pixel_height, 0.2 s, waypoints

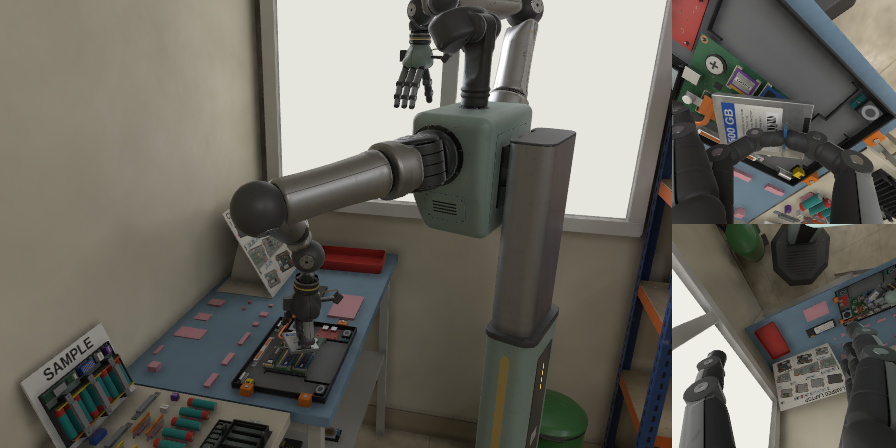R 227 187 1558, 0 100 0, -58 0 -81, 126, tips 0 -75 145, 23 74 147, 0 74 147, -23 74 147. L -81 726 1165, -7 100 0, 32 2 -95, 0, tips 0 10 128, 23 -100 132, 0 -6 130, -23 -100 132. Base. Camera 790, 0 34 94, 100 0 0

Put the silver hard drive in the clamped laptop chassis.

R416099603500500500500 L296351064504461501500t500492494i500498497m500513491r500498497 B500500500
